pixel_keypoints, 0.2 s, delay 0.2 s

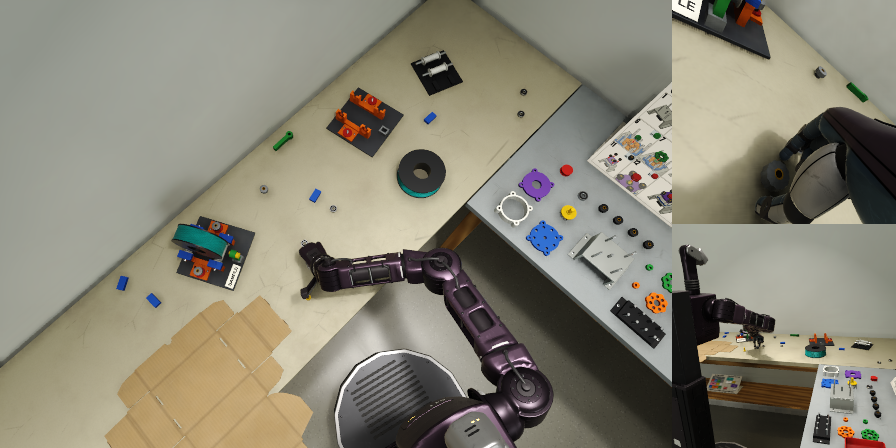R -74 108 1313, 0 29 96, -55 -80 25, 25, tips 12 13 105, 13 65 106, 5 37 62, -9 34 55, -18 33 50. Base. Camera 1305, -1 -29 -96

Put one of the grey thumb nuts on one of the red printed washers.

R471540500478562500470546499t500505500i500494500m500500500r500501500l500500499 B500500500
